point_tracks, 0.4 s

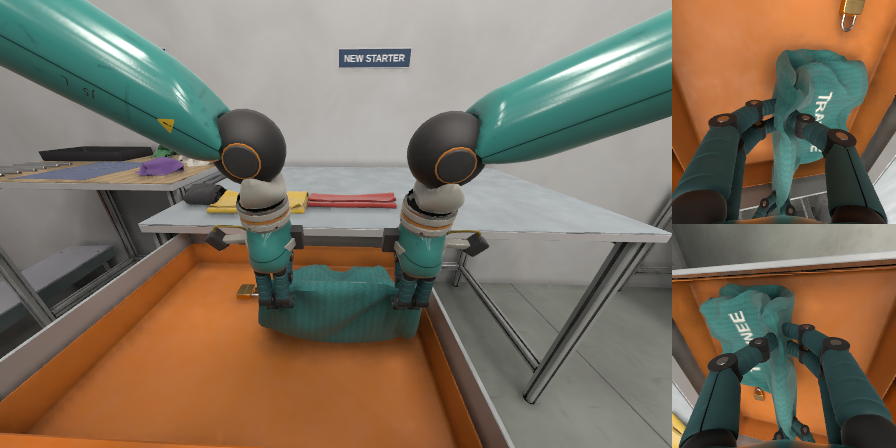R 107 114 364, 0 78 62, -4 62 -78, 2, tips 0 -13 145, 12 5 147, -12 6 147. L -83 110 368, 1 79 61, 2 -61 79, 2, tips 0 9 144, 12 -11 146, -12 -9 146. Base. Head 0 26. Camera 414, 0 -90 -43
0: (418.0, 238.3, 0.289)
1: (399.8, 287.4, 0.372)
2: (402.4, 299.0, 0.355)
3: (0.000, -0.013, 0.145)
4: (0.012, 0.005, 0.147)
5: (-0.012, 0.006, 0.147)
10: (270.3, 234.5, 0.295)
11: (285.6, 284.2, 0.377)
12: (282.9, 295.6, 0.360)
13: (0.000, 0.009, 0.144)
14: (0.012, -0.011, 0.146)
15: (-0.012, -0.009, 0.146)
base: (0.000, 0.000, 0.000)
head: (0.000, 0.449)

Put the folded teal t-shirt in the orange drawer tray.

0: (422.1, 291.7, 0.273)
1: (403.9, 341.5, 0.343)
2: (407.0, 354.8, 0.326)
3: (0.000, 0.014, 0.130)
4: (0.012, -0.016, 0.135)
5: (-0.012, -0.016, 0.135)
10: (265.4, 286.6, 0.279)
11: (280.3, 337.3, 0.348)
12: (277.2, 350.1, 0.331)
13: (0.000, -0.016, 0.129)
14: (0.012, 0.008, 0.136)
15: (-0.012, 0.012, 0.136)
head: (0.001, 0.449)
